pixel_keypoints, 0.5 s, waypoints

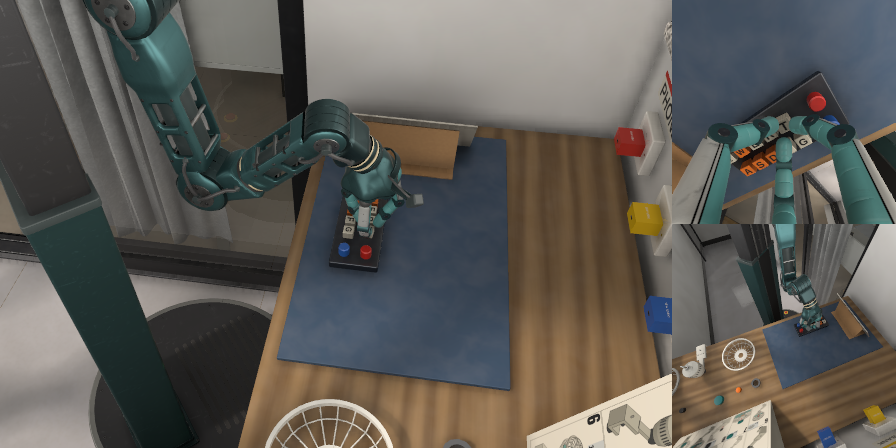R 57 -3 1162, 1 66 75, -96 21 -17, 16, tips 0 -16 152, 13 8 153, -15 9 152. Base. Camera 932, -1 -66 -75

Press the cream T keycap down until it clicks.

R534422500538494499526498501t500510501i491495500m508496501 B500500500
